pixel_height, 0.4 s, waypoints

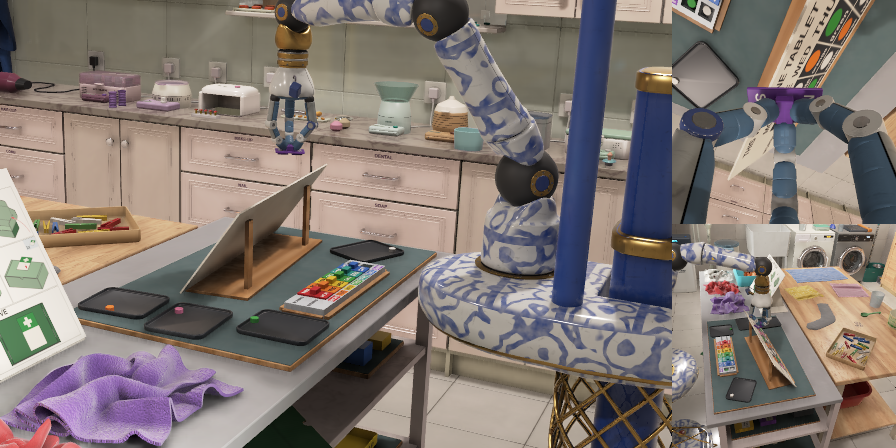R -76 349 1874, 0 100 -1, -92 0 40, 9, tips 0 -13 146, 11 7 145, -9 6 145. Base. Camera 608, 1 26 96, 100 -4 0

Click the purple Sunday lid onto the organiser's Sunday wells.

R327165221501523498500t500520488i477483482m522486484 B500500500
